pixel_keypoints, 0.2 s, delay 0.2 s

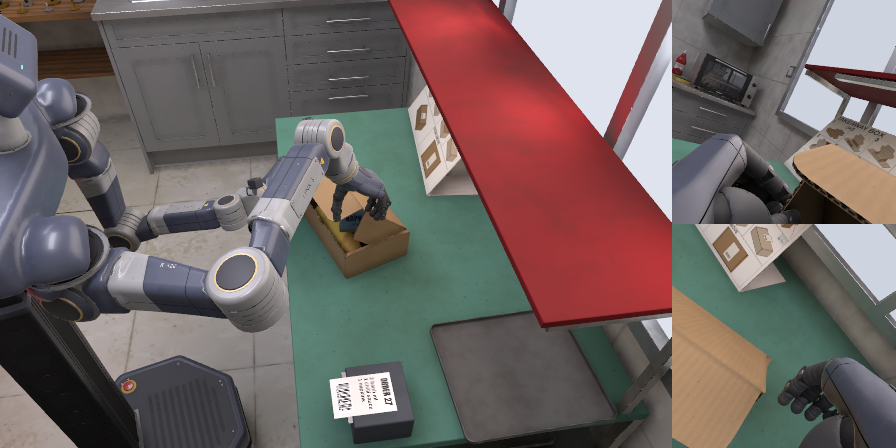R 38 -25 1074, -14 73 67, 88 -21 42, 62, tips 15 8 124, 21 85 125, 4 86 125, -13 86 122, -27 88 110. L -57 -127 1316, 94 5 34, 9 92 -38, 0, tips 16 -41 124, 17 -56 125, 3 -51 122, -12 -54 120, -28 -52 109. Base. Camera 982, -1 -70 -72

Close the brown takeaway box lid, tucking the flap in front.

R517359568491434561525425562t500498500i500502500m500500500r500502500l500502499 L430418502477431501476416503t492476488i503518492m501508495r500501500 B500500500
